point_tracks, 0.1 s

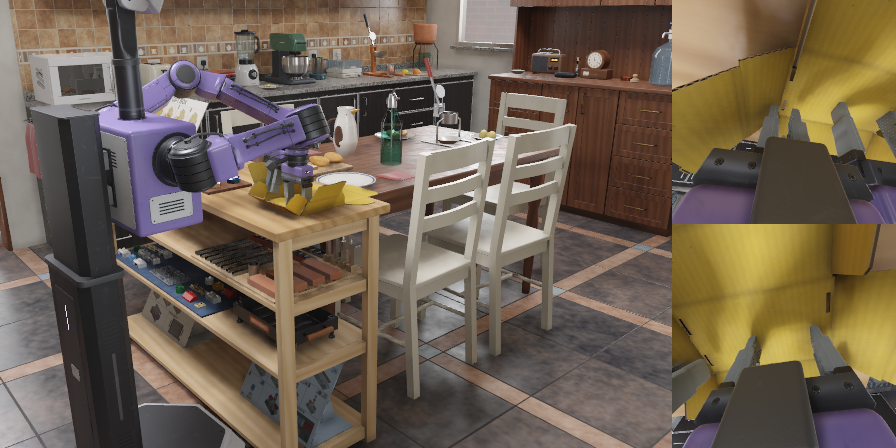R -113 -60 1943, 1 95 32, 66 23 -71, 72. L -199 -112 2020, -23 97 10, 67 23 -71, 17. Base. Camera 571, -1 -95 -32
0: (296.1, 164.2, 1.905)
1: (288.1, 200.0, 1.976)
2: (307.0, 206.3, 1.910)
10: (279.9, 149.8, 2.008)
11: (274.9, 188.5, 2.007)
12: (267.8, 186.2, 2.033)
base: (0.000, 0.000, 0.000)

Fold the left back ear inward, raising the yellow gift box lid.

0: (295.9, 168.2, 1.909)
1: (288.0, 204.3, 1.978)
2: (307.3, 210.1, 1.912)
10: (282.8, 139.2, 2.006)
11: (281.7, 178.5, 2.012)
12: (273.7, 176.1, 2.041)
